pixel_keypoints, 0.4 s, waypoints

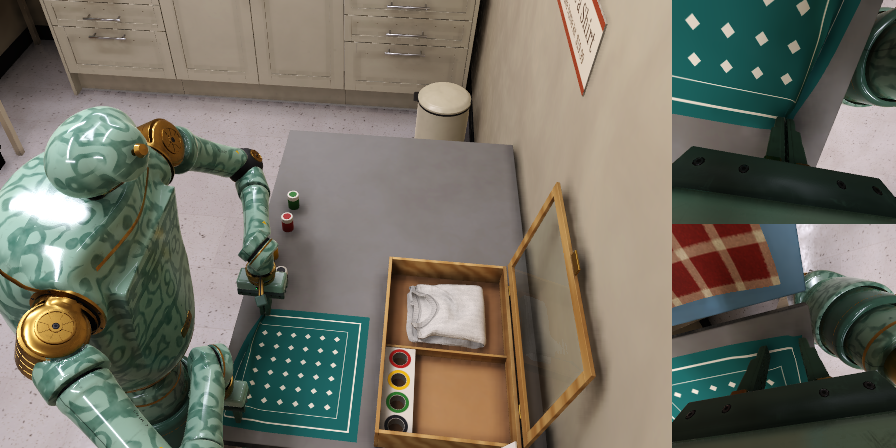R -234 408 1334, 2 67 74, -99 -9 11, 41. L -173 210 1532, 0 73 68, -99 -10 10, 2. Base. Camera 1261, -1 -69 -72

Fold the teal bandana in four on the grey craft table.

R382745502404787503377782502 L425578501424625502435627501 B500500500
